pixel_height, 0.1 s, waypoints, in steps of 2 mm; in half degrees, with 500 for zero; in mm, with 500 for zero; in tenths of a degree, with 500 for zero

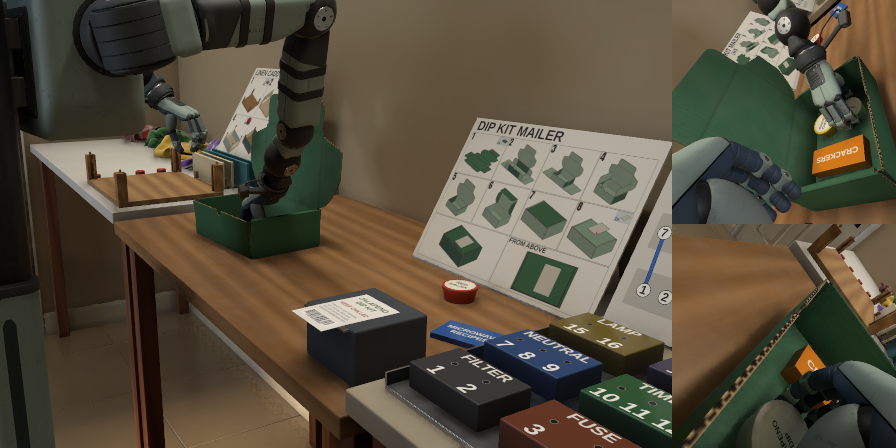R -164 377 1362, 0 100 1, -56 -1 83, 48, tips 13 8 104, 18 67 105, 3 70 105, -11 67 102. L -332 217 1535, 13 99 -4, -94 13 30, 20, tips 13 -23 104, 17 -55 105, 3 -56 106, -11 -56 102. Base. Camera 1198, 0 25 97, 100 0 0

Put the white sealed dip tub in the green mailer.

R254236411500500500487t500503500i500499500m500499500r500500500 L186147490500501500501t500500501i500500500m500500500r500500500 B500500500
